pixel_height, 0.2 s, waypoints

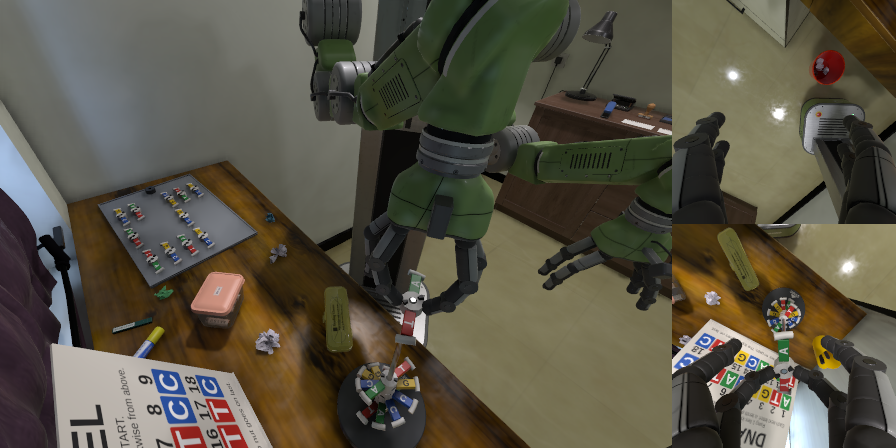R 100 276 228, -4 99 -13, 95 0 -30, 89, tips 19 -55 146, 18 50 150, -18 17 146, -18 -18 146. L 480 423 365, 0 100 0, -96 0 27, 126, tips 18 74 147, 18 -74 147, -18 -74 147, -18 74 147. Base. Camera 579, 2 63 78, 100 -3 0

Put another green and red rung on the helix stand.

R410301279494500502501t500499500i500500500m500485494r500515494 L591285156500500500500 B500500500
